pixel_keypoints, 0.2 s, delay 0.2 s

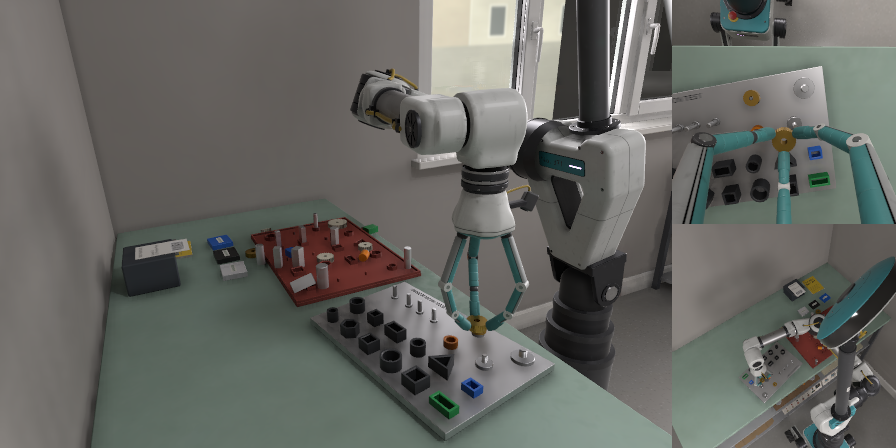R 210 141 671, 7 93 35, -12 36 -93, 25, tips 0 -19 199, 16 9 199, -16 9 200. Base. Camera 1301, -5 -94 -34

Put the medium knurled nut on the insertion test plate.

R654564493646665483651683503t500507498i489495496m511494497 B500500500
